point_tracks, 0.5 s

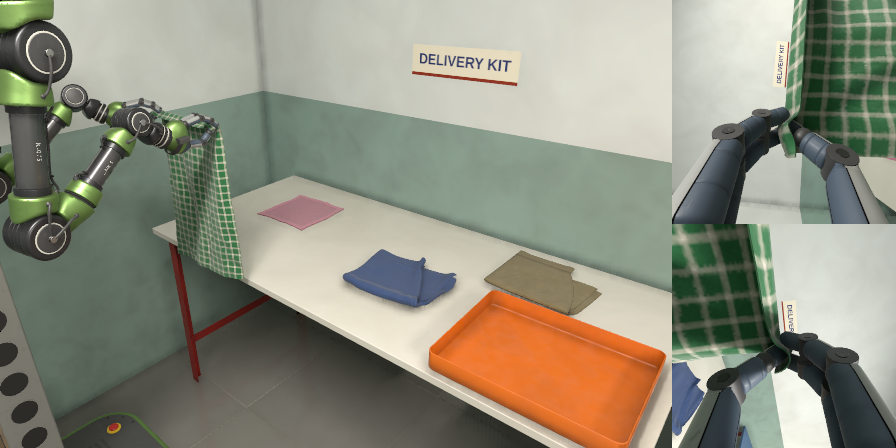R -350 -275 1449, 66 -39 64, -6 -88 -47, 0, tips 0 -4 145, 12 4 146, -12 2 147. L -564 -354 1623, 96 -18 21, 7 88 47, 0, tips 0 4 145, 12 -3 147, -12 -4 147. Base. Camera 1704, -2 -90 -43
0: (173.4, 137.1, 1.372)
1: (210.8, 128.3, 1.454)
2: (209.5, 121.3, 1.444)
3: (0.000, -0.004, 0.145)
4: (0.012, 0.004, 0.146)
5: (-0.012, 0.002, 0.147)
10: (115.5, 115.8, 1.598)
11: (156.2, 113.5, 1.628)
12: (154.8, 107.3, 1.618)
13: (0.000, 0.004, 0.145)
14: (0.012, -0.003, 0.147)
15: (-0.012, -0.004, 0.147)
base: (0.000, 0.000, 0.000)

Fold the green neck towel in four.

0: (173.0, 156.1, 1.385)
1: (210.4, 152.3, 1.474)
2: (209.9, 145.4, 1.466)
3: (0.000, 0.022, 0.128)
4: (0.012, -0.016, 0.135)
5: (-0.012, -0.020, 0.135)
10: (115.4, 132.9, 1.613)
11: (156.1, 135.1, 1.648)
12: (155.5, 128.9, 1.641)
13: (0.000, -0.023, 0.128)
14: (0.012, 0.019, 0.134)
15: (-0.012, 0.019, 0.134)
